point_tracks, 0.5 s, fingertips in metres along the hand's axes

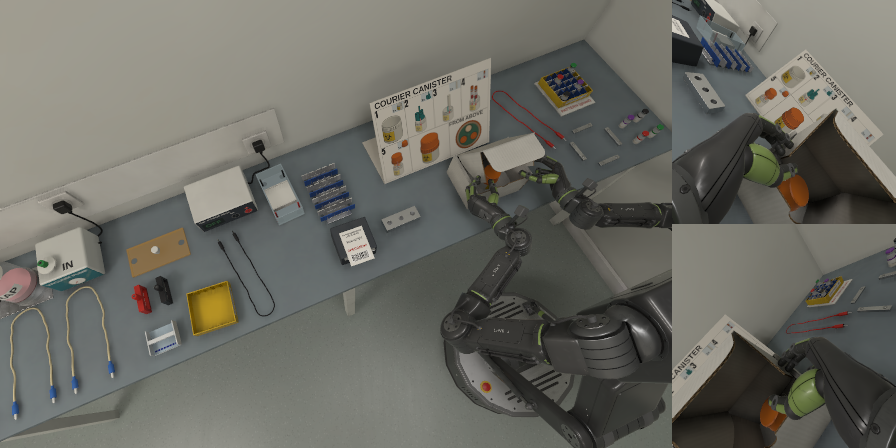R 597 -181 1170, -82 -35 44, 53 -75 39, 45, tips 15 17 125, 24 78 126, 6 76 126, -10 41 63, -21 39 58. L 456 -128 1155, 27 -78 56, 96 16 -24, 20, tips 16 -28 126, 25 -64 127, 6 -61 125, -10 -43 57, -22 -41 52. Base. Camera 1183, -4 -38 -93
0: (568.3, 176.6, 1.116)
1: (522.6, 172.4, 1.157)
2: (529.5, 158.1, 1.182)
3 thumb: (0.015, 0.017, 0.125)
4 index: (0.024, 0.078, 0.126)
5 middle: (0.006, 0.076, 0.126)
6 ring: (-0.010, 0.041, 0.063)
7 little: (-0.021, 0.039, 0.058)
10: (480.4, 211.4, 1.088)
11: (489.5, 182.5, 1.150)
12: (475.9, 180.8, 1.159)
13 thumb: (0.016, -0.028, 0.126)
14 index: (0.025, -0.064, 0.127)
15 middle: (0.006, -0.061, 0.125)
16 ring: (-0.010, -0.043, 0.057)
17 little: (-0.022, -0.041, 0.052)
base: (0.000, 0.000, 0.000)

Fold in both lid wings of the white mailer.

0: (570.7, 177.6, 1.114)
1: (524.7, 173.6, 1.155)
2: (531.7, 158.9, 1.181)
3 thumb: (0.015, 0.016, 0.124)
4 index: (0.024, 0.078, 0.125)
5 middle: (0.007, 0.078, 0.126)
6 ring: (-0.010, 0.040, 0.065)
7 little: (-0.021, 0.039, 0.059)
10: (480.3, 213.8, 1.085)
11: (491.4, 185.0, 1.146)
12: (474.1, 182.7, 1.158)
13 thumb: (0.015, -0.024, 0.124)
14 index: (0.023, -0.071, 0.126)
15 middle: (0.006, -0.070, 0.125)
16 ring: (-0.010, -0.042, 0.064)
17 little: (-0.022, -0.040, 0.057)
